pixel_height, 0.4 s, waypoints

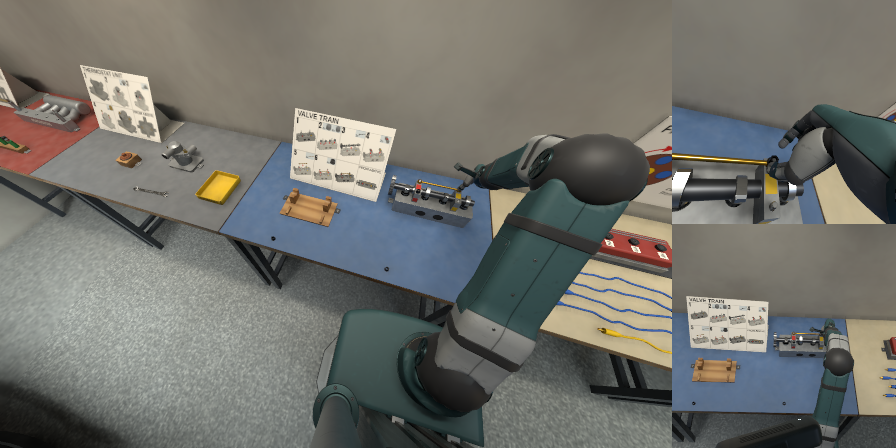R 476 622 578, -12 96 25, 71 -10 70, 15, tips 15 26 124, 16 68 125, 7 44 72. Base. Camera 781, 0 84 54, 100 0 0

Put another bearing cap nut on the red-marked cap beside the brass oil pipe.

R448174182520489490499t499500501i500500500m500500500 B500500500
